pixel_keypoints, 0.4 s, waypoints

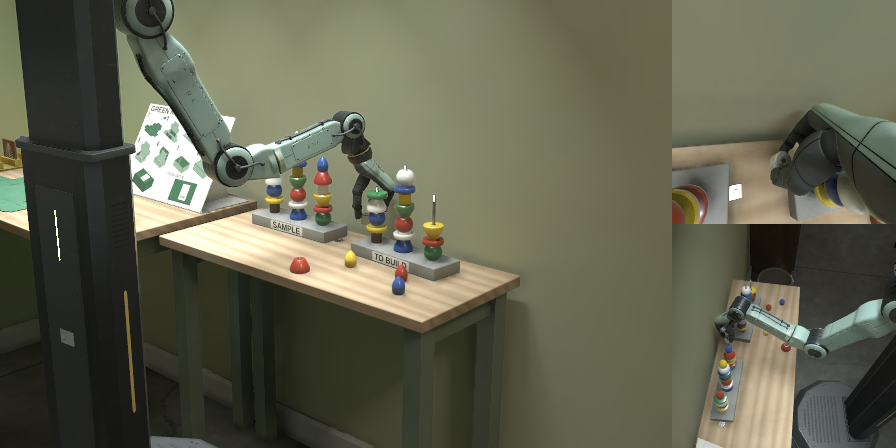R 85 -25 2401, -26 92 30, 95 19 25, 13, tips 19 33 148, 21 78 150, 8 53 80, -13 49 71. Camera 738, 0 -96 -28

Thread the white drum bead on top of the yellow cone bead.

R545369480529432483536435481t502517496i503482495m500501496r500501497
